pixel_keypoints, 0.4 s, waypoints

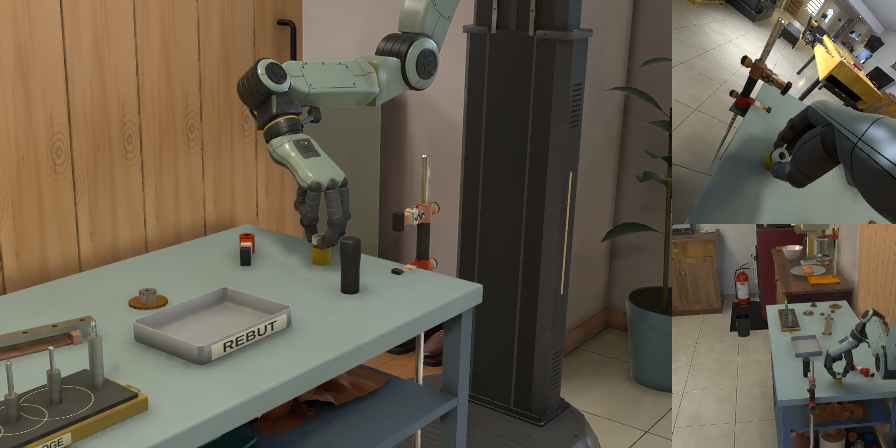R -24 17 1513, 0 96 28, 64 21 -74, 18, tips 20 35 149, 31 72 150, 9 73 150, -14 51 68. Camera 482, 1 -96 -28

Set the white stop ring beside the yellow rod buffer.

R485413501480519498490524505t502516496i499493498m499491496r500500500
